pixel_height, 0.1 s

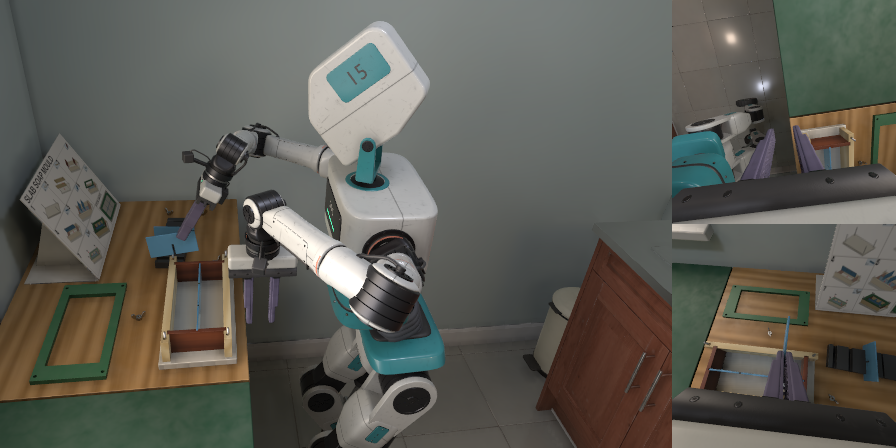R -329 793 1205, -48 87 -16, -17 9 98, 3. L -98 776 893, -3 100 4, -98 -2 -18, 34. Base. Camera 1004, 4 52 85, 100 -7 0

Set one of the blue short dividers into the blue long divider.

R189246203503499504497 L260314229500500500500 B500500500
